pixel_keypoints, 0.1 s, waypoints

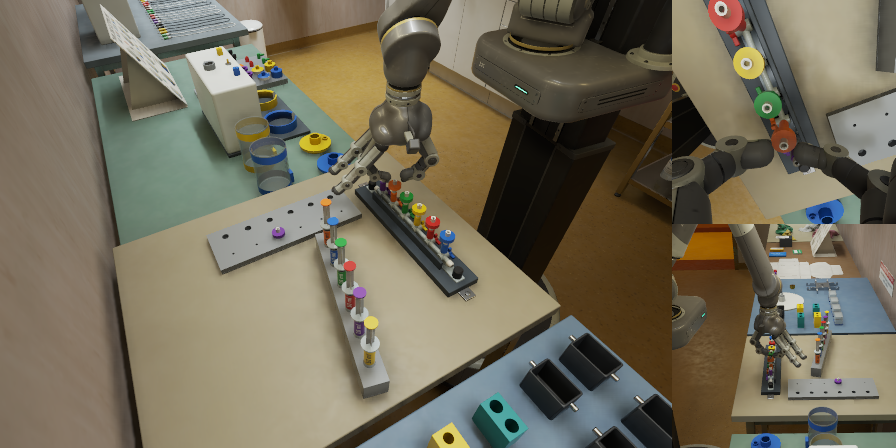R 122 -92 792, 4 71 70, -100 6 -1, 17, tips 0 -21 158, 30 119 162, 0 19 160, -30 123 158. Base. Camera 599, -4 -71 -70

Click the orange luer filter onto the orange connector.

R563355501565432501550432501t500501499i500504496m500495498r500500500 B500500500
